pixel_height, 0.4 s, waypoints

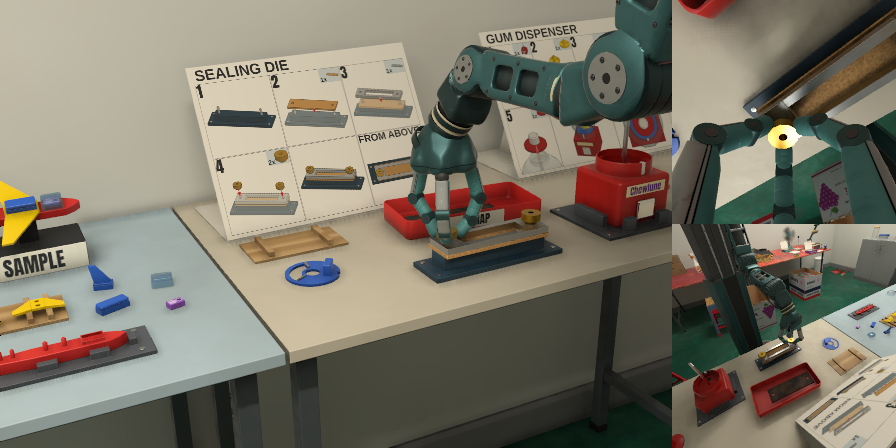R 146 452 1103, 5 100 -5, 74 -7 -67, 23, tips 0 -21 152, 17 10 151, -17 10 152. Base. Camera 517, -1 37 93, 100 4 0

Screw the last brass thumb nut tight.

R446229065501495499487t500499500i501500500m499500500 B500500500
